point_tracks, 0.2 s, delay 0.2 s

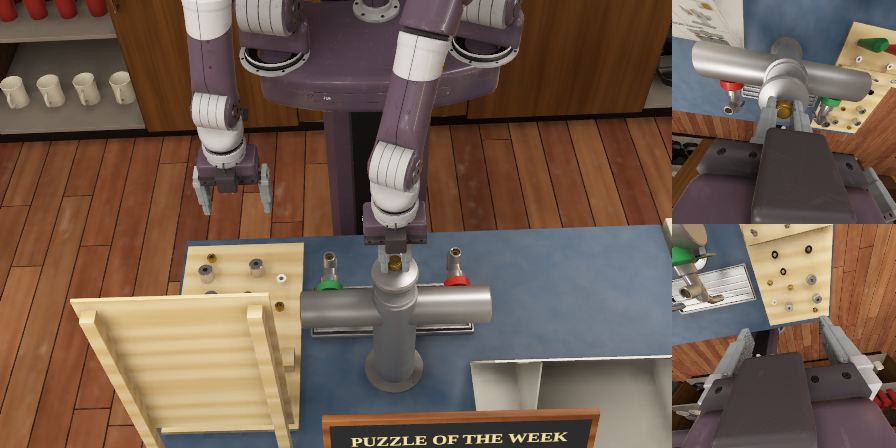R -171 -35 1378, 5 64 77, -100 3 4, 94. L 95 60 1282, 6 64 77, -100 3 5, 23. Base. Camera 1326, -5 -64 -76
0: (225.5, 154.3, 1.286)
1: (269.0, 201.8, 1.376)
2: (203.8, 204.1, 1.380)
10: (393.9, 212.2, 1.190)
11: (380.7, 260.8, 1.283)
12: (407.3, 260.1, 1.280)
base: (0.000, 0.000, 0.000)

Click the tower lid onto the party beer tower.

0: (225.5, 154.7, 1.286)
1: (269.0, 202.1, 1.376)
2: (203.7, 204.4, 1.380)
10: (394.2, 225.3, 1.189)
11: (384.0, 273.1, 1.282)
12: (404.6, 272.6, 1.280)
